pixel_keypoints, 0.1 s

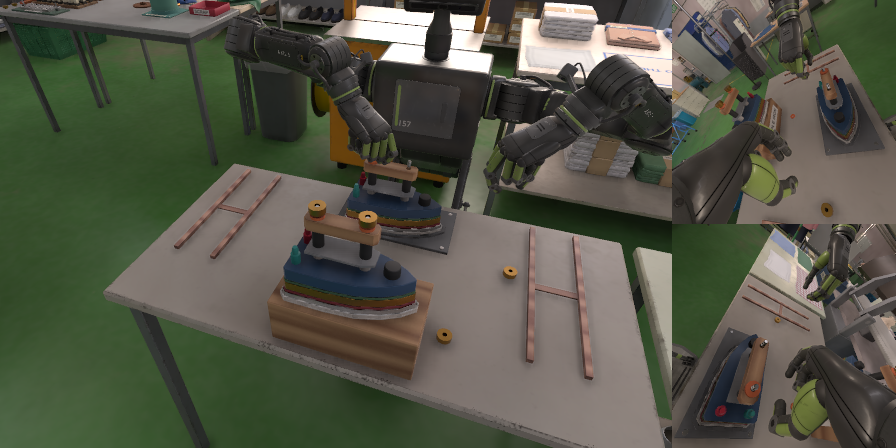R 71 -135 917, -4 74 67, 78 44 -44, 20, tips 17 23 107, 17 71 108, 6 44 74, -10 40 66, -21 39 60. L 316 -74 784, -1 74 68, 100 -4 5, 29, tips 15 -25 124, 23 -68 125, 6 -69 126, -10 -40 66, -21 -39 59. Base. Camera 667, 0 -77 -64

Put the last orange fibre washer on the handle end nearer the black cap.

R530352474519422480534436471t500499500i500500500m500500500l500500500 L691351500682438500659439500t500500500i500500500m500500500r500500500l500499499 B500500500
